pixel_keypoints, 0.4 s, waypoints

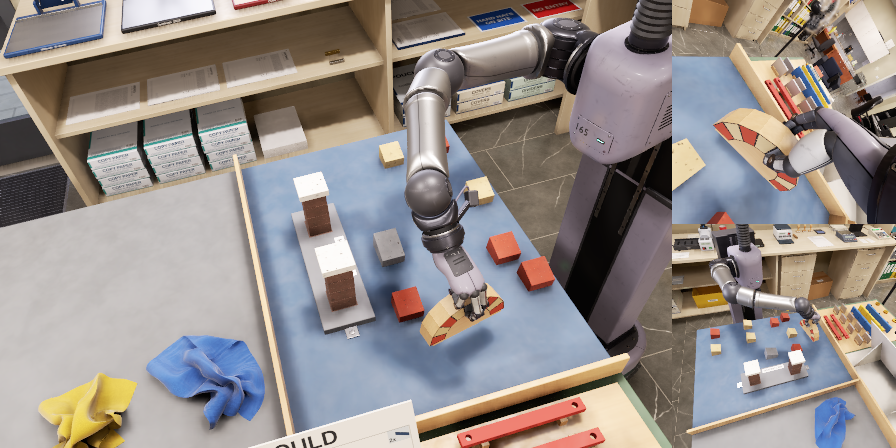R 211 128 874, 10 67 73, 45 63 -64, 27, tips 13 20 104, 20 59 105, 6 59 105, -8 35 47. Base. Camera 868, -10 -68 -73

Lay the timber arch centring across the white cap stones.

R604469460600537460602560468t502521493i499489498m500490496r500501500 B500500500
